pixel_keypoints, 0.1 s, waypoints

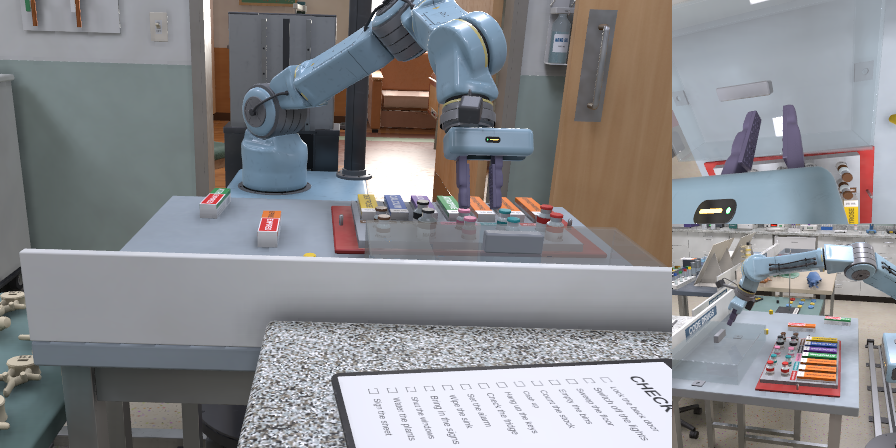R 165 -32 799, -1 99 -14, -100 -2 -5, 27. Base. Camera 1189, 3 -95 -30

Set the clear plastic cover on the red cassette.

R637330487658471485620470487 B500500500
